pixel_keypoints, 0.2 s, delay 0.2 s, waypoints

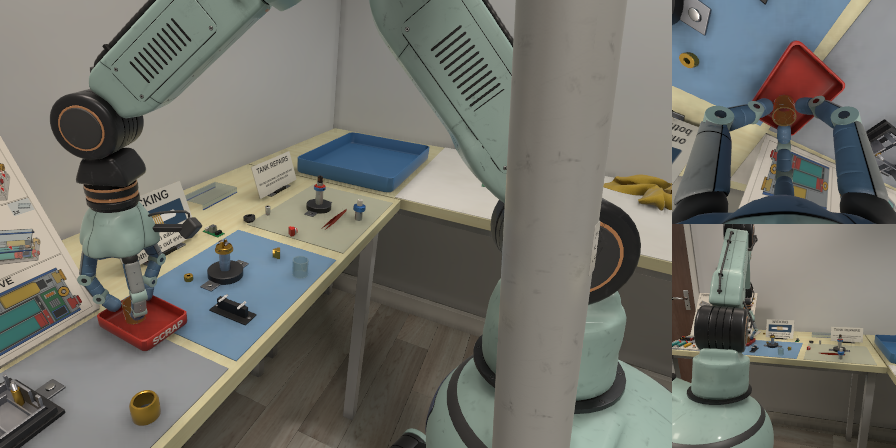R -287 108 586, -6 90 43, -38 38 -84, 31, tips 0 -23 146, 21 12 147, -20 12 146. Base. Camera 407, 6 -90 -44

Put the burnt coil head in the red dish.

R286461487314566492283595485t500499501i500501500m499500500 B499499500
